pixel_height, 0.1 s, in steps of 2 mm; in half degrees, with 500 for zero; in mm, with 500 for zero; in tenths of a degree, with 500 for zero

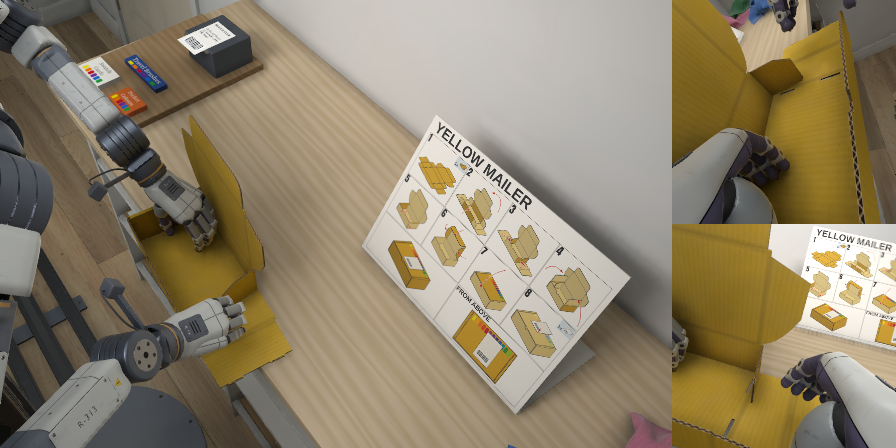R -217 971 599, -10 88 46, 87 -15 46, 77, tips 15 1 125, 21 93 125, 4 93 125, -12 94 122, -28 93 108. L -292 1030 825, 0 100 0, -88 0 48, 55, tips 15 -12 124, 21 -83 125, 4 -81 125, -13 -82 122, -28 -84 109. Base. Camera 1907, 0 77 64, 100 0 0

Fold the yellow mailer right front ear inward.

R211331449501506502501t500500500i500500500m500500500r500500500l500502499 L183239432501500503497t500497500i500504500m500497502l500500500 B500500500
